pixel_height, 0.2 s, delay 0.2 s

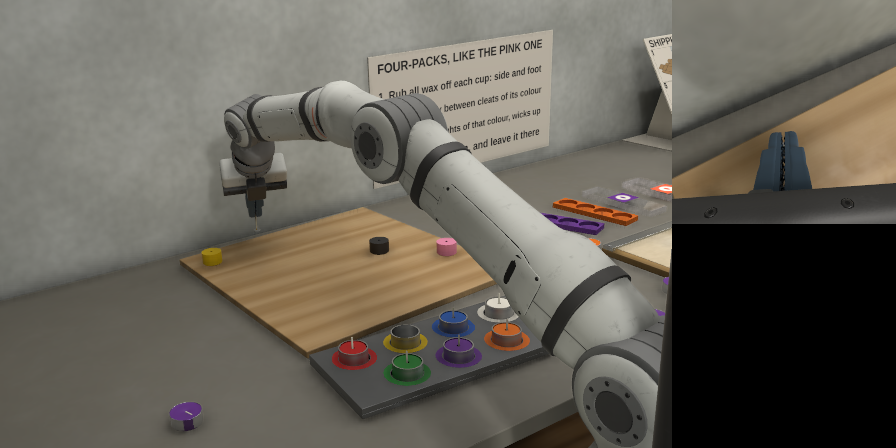R -177 449 1324, -11 85 52, 98 0 21, 1. Base. Camera 529, -2 35 94, 100 6 0

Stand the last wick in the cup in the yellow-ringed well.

R263198112500504500503 B500500500
